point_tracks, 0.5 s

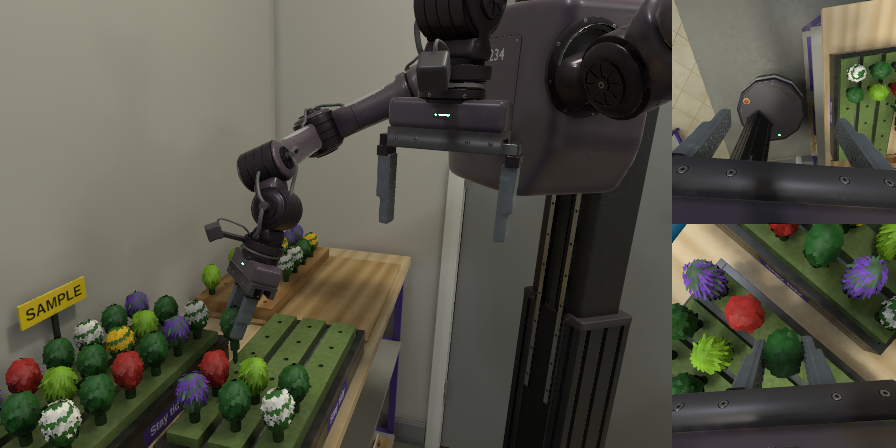R -170 169 794, -36 93 8, -48 -25 84, 36. L 109 -5 495, -2 96 28, -88 -15 46, 110. Base. Camera 546, 2 -96 -28
0: (257.7, 257.9, 0.784)
1: (238.0, 332.1, 0.770)
2: (227.8, 317.4, 0.817)
10: (450.0, 98.9, 0.462)
11: (382.0, 209.5, 0.524)
12: (504.8, 228.0, 0.465)
base: (0.000, 0.000, 0.000)

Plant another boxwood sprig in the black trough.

0: (258.0, 272.9, 0.792)
1: (238.2, 346.1, 0.779)
2: (228.7, 331.8, 0.823)
10: (450.0, 99.0, 0.461)
11: (382.0, 209.7, 0.524)
12: (504.8, 228.1, 0.465)
